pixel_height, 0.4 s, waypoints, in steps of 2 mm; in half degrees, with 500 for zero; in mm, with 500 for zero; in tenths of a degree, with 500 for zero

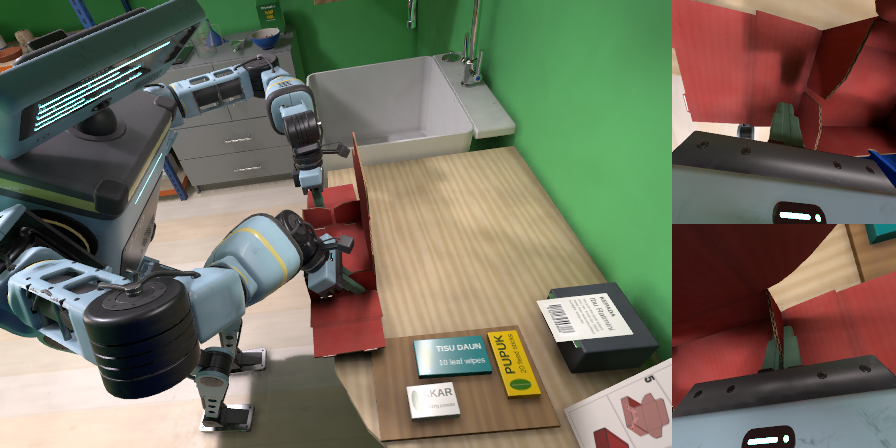R -44 641 467, 55 83 1, 1 1 -100, 2. L -125 627 702, 6 98 -21, 4 -21 -98, 0. Base. Camera 1460, -10 69 71, 99 14 0

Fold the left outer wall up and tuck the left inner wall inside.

R357287408500500500498 L306201416510497483537 B500500500
